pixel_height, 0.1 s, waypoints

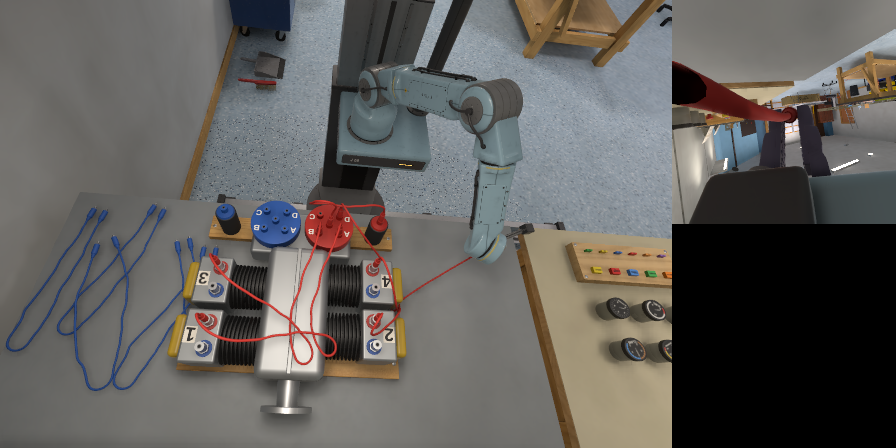R 568 816 394, 66 66 36, -49 2 87, 13. Base. Camera 883, 9 88 46, 99 -10 0

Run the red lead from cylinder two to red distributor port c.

R503230117491493504487 B500500500
